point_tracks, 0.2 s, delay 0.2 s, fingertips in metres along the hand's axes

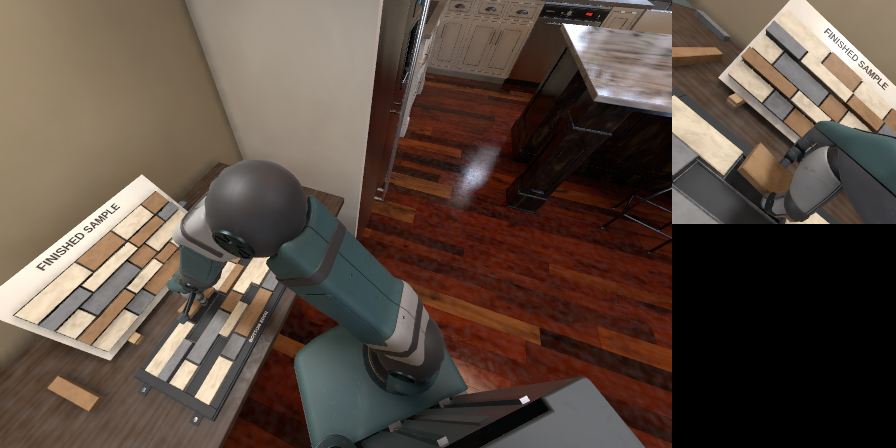R -395 208 703, -1 63 77, -92 -30 23, 23, tips 14 19 124, 15 71 125, 6 45 62. Base. Camera 1573, 0 -60 -80
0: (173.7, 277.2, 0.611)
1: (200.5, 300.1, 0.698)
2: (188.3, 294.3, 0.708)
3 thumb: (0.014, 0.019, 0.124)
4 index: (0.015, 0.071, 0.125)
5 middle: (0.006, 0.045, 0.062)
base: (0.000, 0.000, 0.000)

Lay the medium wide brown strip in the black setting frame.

0: (178.5, 281.6, 0.632)
1: (201.9, 302.1, 0.722)
2: (194.2, 298.6, 0.728)
3 thumb: (0.015, 0.038, 0.120)
4 index: (0.017, 0.052, 0.121)
